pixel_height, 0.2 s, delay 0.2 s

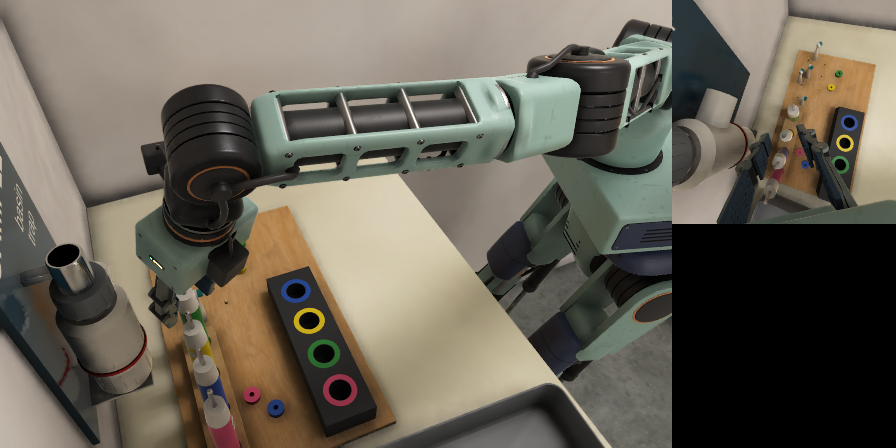R -172 505 381, -29 93 22, 60 0 80, 46. Base. Camera 721, 0 71 70, 100 0 0

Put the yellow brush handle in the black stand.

R186297212500501500500
